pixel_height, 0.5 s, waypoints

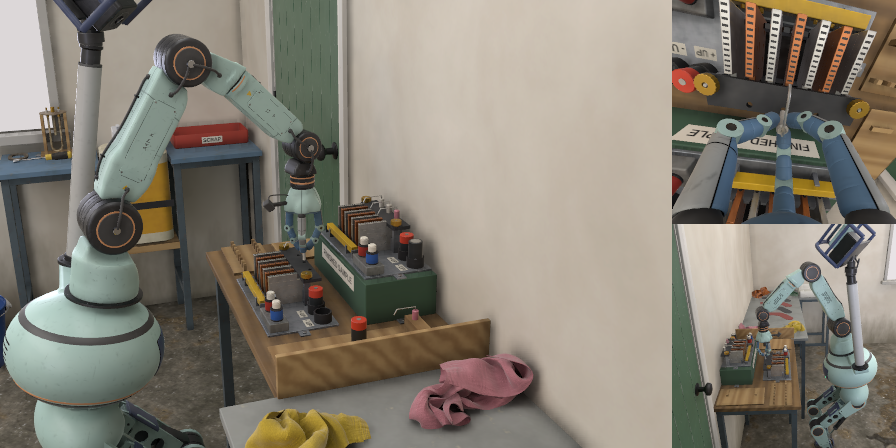R -89 670 1779, -1 100 -1, 3 1 100, 9, tips 0 -14 146, 10 5 147, -11 6 146. Base. Camera 782, 0 33 94, 100 1 0

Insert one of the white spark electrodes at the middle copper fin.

R303249100499502501491t500509496i491493495m508494495
